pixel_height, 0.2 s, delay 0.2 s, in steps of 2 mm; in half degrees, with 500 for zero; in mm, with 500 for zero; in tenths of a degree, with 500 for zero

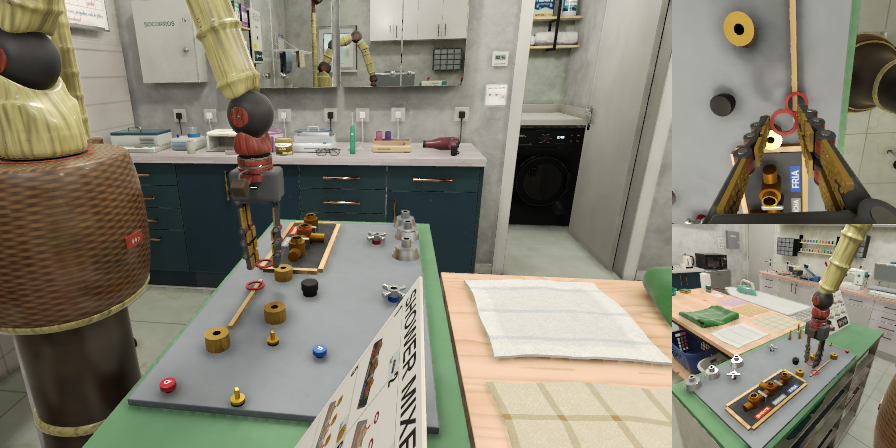R -149 346 798, 1 100 2, -99 1 15, 36. Base. Camera 1307, -1 33 94, 100 2 0

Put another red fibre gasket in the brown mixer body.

R283231491505500500498 B500500500
